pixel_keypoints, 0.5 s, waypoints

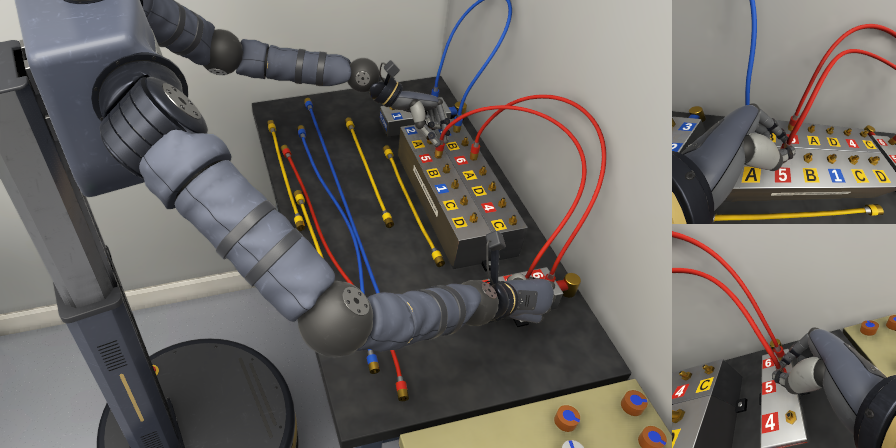R 355 106 1202, 15 -10 98, 98 15 -13, 0, tips 18 37 125, 16 57 126, 7 45 63, -10 43 56, -22 42 51. L 230 -188 1432, 39 92 2, -88 38 -30, 0, tips 18 -37 124, 16 -58 126, 6 -45 63, -10 -43 56, -22 -42 51. Base. Camera 1888, 0 -69 -72

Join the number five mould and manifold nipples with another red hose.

R694615517678595515689597515t499516494i503482494m500500500r500499500l501499500 L581312512596388512604384512t498486495i502514495m500500500r500500500l500500500
